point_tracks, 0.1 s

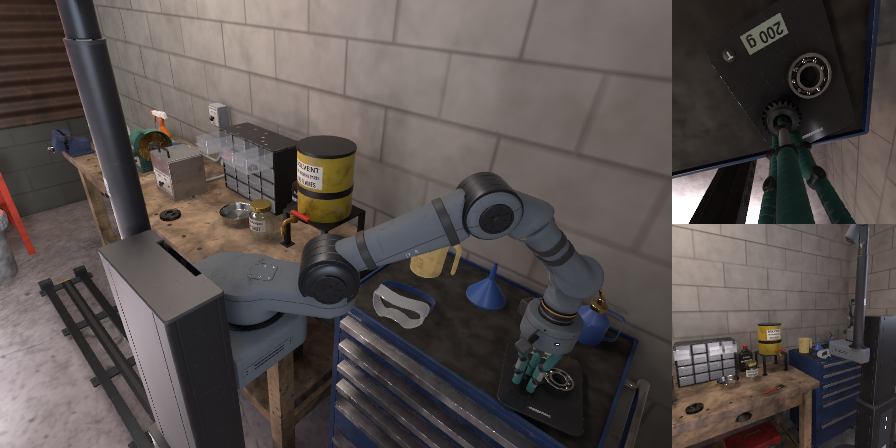R 422 346 848, -4 86 51, 97 15 -18, 19. Base. Camera 841, 4 -86 -51
0: (541.9, 341.0, 0.786)
1: (515.5, 376.8, 0.851)
2: (534.2, 380.7, 0.844)
base: (0.000, 0.000, 0.000)

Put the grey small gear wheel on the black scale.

0: (539.7, 344.7, 0.792)
1: (515.2, 380.3, 0.857)
2: (530.5, 383.5, 0.851)
